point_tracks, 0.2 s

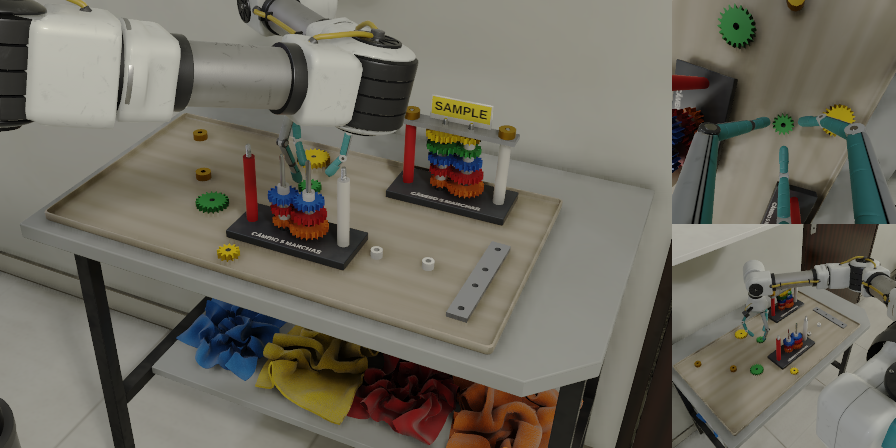R -43 -92 1391, 0 84 55, 60 -44 67, 50, tips 0 -31 200, 27 16 199, -27 16 199. Base. Camera 739, 0 -83 -55
0: (307.7, 101.2, 1.326)
1: (295.8, 175.8, 1.368)
2: (321.7, 159.3, 1.415)
3: (0.000, -0.031, 0.200)
4: (0.027, 0.016, 0.199)
5: (-0.027, 0.016, 0.199)
base: (0.000, 0.000, 0.000)

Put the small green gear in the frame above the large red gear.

0: (307.4, 106.1, 1.330)
1: (295.4, 180.4, 1.372)
2: (321.4, 163.6, 1.419)
5: (-0.027, 0.015, 0.199)
